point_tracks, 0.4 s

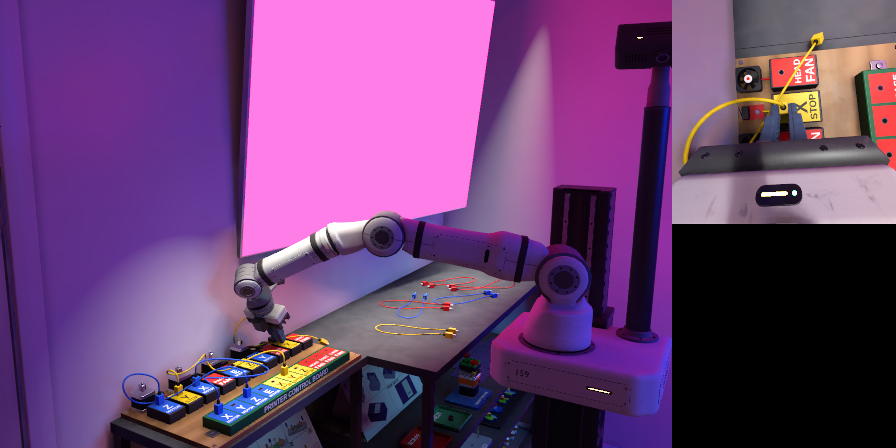R -156 310 1678, 29 75 60, 85 10 -53, 11. Base. Camera 654, 0 -98 -18
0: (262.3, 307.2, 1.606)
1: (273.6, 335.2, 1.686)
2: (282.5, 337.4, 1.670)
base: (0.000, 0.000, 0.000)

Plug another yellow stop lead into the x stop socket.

0: (262.3, 307.0, 1.606)
1: (271.5, 334.5, 1.690)
2: (284.5, 337.7, 1.666)
